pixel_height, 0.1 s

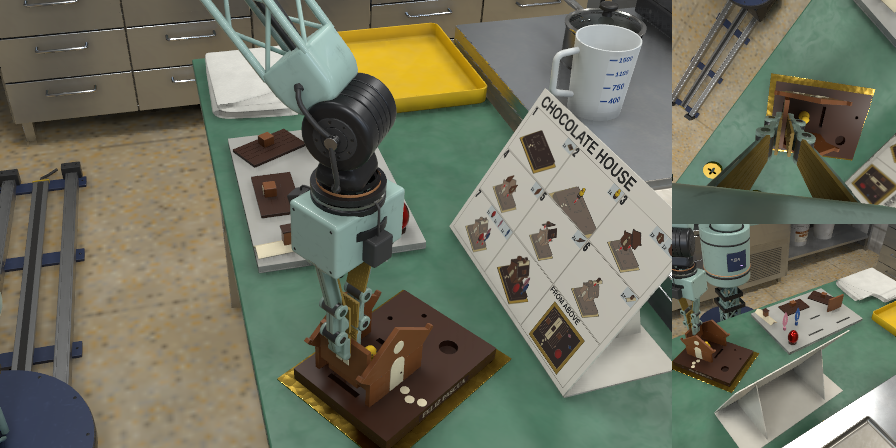R 11 790 783, -1 100 0, 71 1 71, 7. Camera 909, 0 61 80, 100 0 0

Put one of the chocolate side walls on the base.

R344343108500500499498
